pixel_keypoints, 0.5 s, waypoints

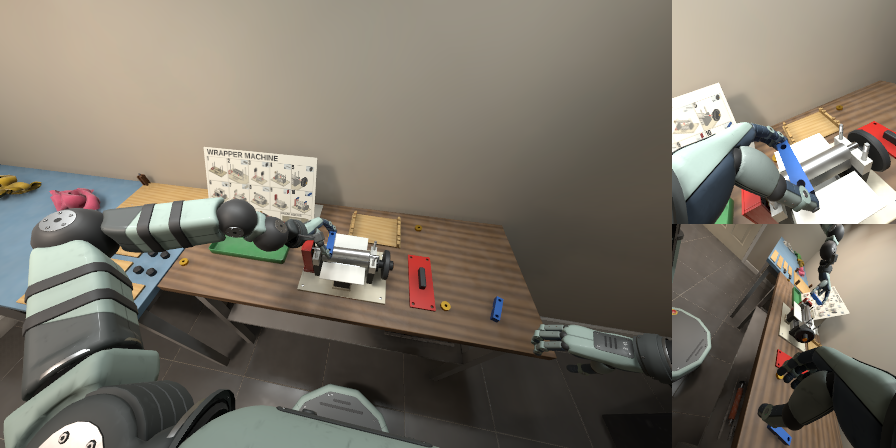R 426 260 434, 0 66 75, -81 -44 38, 41, tips 13 12 104, 18 66 105, 3 66 105, -11 67 102. L -16 50 610, 54 60 59, -11 75 -66, 71, tips 13 3 105, 20 -81 105, 5 -81 105, -8 -36 47. Base. Camera 687, 0 -66 -75

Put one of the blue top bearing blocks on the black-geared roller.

R776674501734714503701684498t500499500i500500500m500500500r500500500 L516482529536541531538509513t502466500i499519500m499518498r500500500 B500500500
